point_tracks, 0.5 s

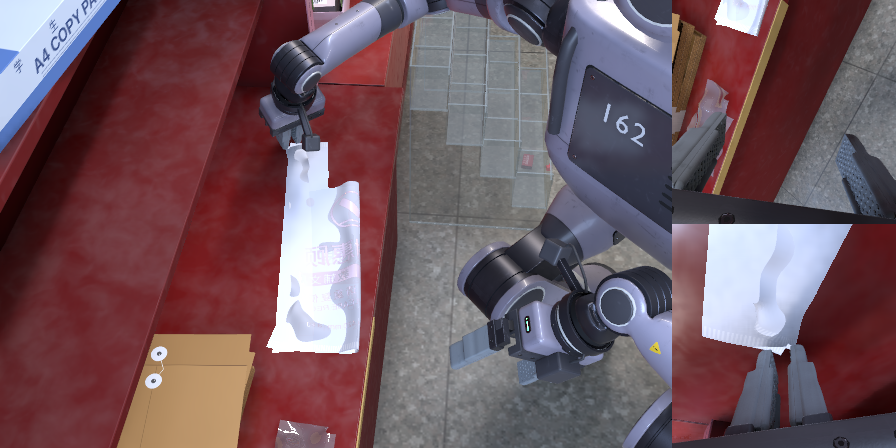R -80 -149 1364, -11 39 92, -86 42 -28, 14. L 186 164 942, -52 42 74, 85 26 45, 94. Camera 968, -7 -64 -77
0: (292.0, 98.1, 1.254)
1: (296.6, 131.5, 1.368)
2: (279.2, 139.2, 1.359)
10: (568.7, 328.9, 0.853)
11: (529.5, 370.7, 0.967)
12: (455.4, 353.0, 0.916)

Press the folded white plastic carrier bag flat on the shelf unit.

0: (299.6, 94.1, 1.223)
1: (303.5, 128.7, 1.337)
2: (285.8, 136.5, 1.328)
10: (568.6, 328.8, 0.853)
11: (529.5, 370.7, 0.967)
12: (455.3, 353.0, 0.916)
